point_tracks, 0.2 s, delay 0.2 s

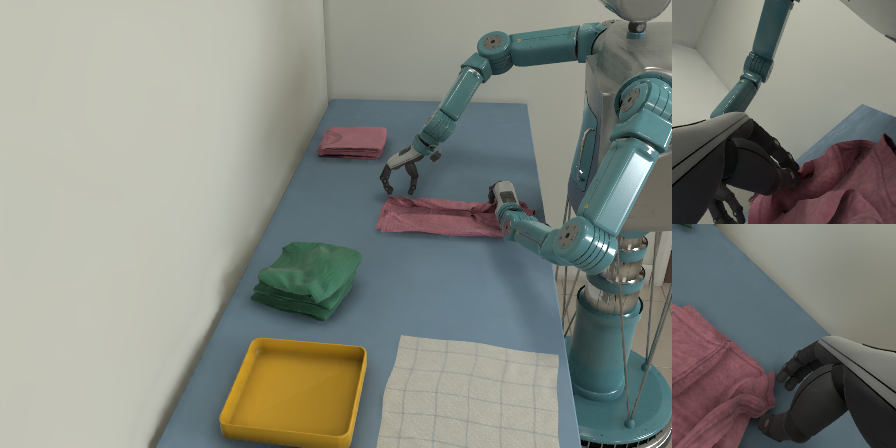R 183 -98 1950, 4 86 51, -97 -9 23, 43, tips 15 18 124, 21 76 125, 4 76 125. L 433 -60 1835, -5 17 98, 10 98 -16, 0, tips 15 -40 125, 22 -51 126, 3 -48 125. Base. Camera 966, -4 -86 -52
0: (399.3, 150.4, 1.889)
1: (410.1, 189.6, 1.943)
2: (388.2, 187.9, 1.958)
3: (0.015, 0.018, 0.124)
4: (0.021, 0.076, 0.125)
5: (0.004, 0.076, 0.125)
10: (509.8, 191.2, 1.717)
11: (496.7, 204.4, 1.833)
12: (495.7, 197.1, 1.836)
13: (0.015, -0.040, 0.125)
14: (0.022, -0.051, 0.126)
15: (0.003, -0.048, 0.125)
base: (0.000, 0.000, 0.000)

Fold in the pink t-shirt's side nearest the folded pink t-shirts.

0: (399.5, 151.6, 1.891)
1: (410.2, 190.8, 1.945)
2: (388.4, 189.1, 1.959)
5: (0.005, 0.075, 0.125)
13: (0.020, -0.077, 0.105)
14: (0.019, -0.027, 0.113)
15: (0.005, -0.037, 0.119)
